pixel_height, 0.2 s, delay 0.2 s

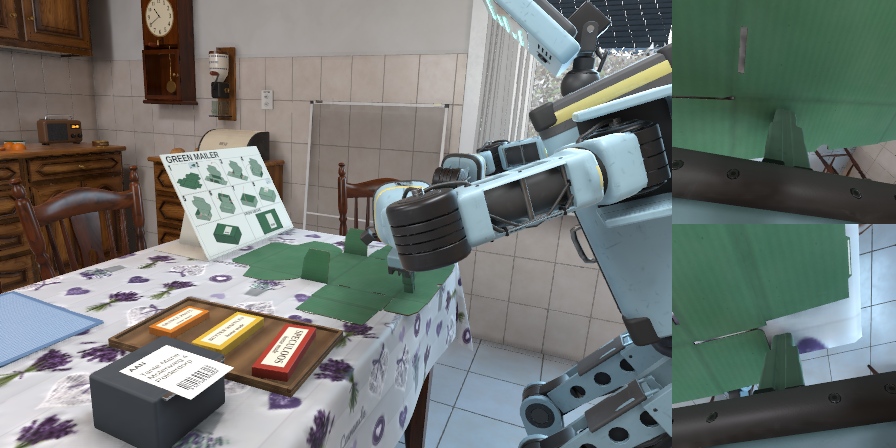R 306 382 1234, 0 100 0, 46 0 89, 0. L 176 378 980, 16 94 32, 43 -35 83, 0. Base. Camera 394, 1 24 97, 100 -3 0

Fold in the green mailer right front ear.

R440255012500497500500 L408289009499500500501 B500500500
